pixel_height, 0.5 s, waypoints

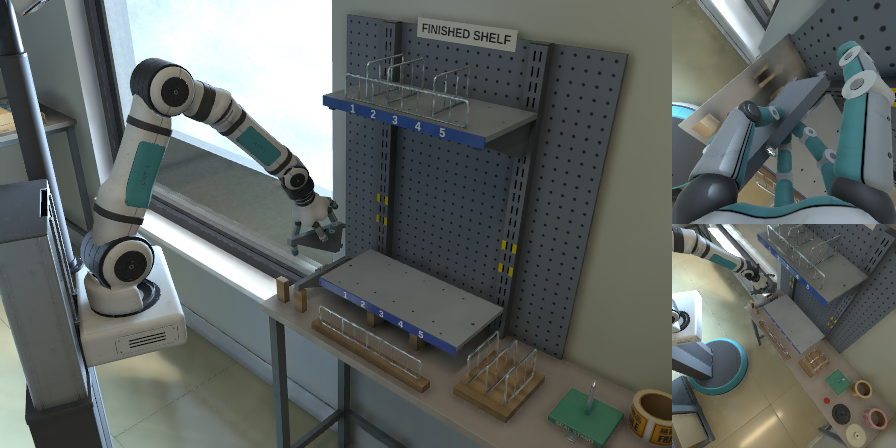R -37 797 1482, 29 88 38, 74 5 -68, 11, tips 0 -15 146, 89 -29 145, 7 11 145, -6 11 146, -89 -29 145. Base. Camera 988, 0 46 89, 100 0 0

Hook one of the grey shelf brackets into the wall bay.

R360235248499499503498t500528480i501500500m496479487r505476485l499500500
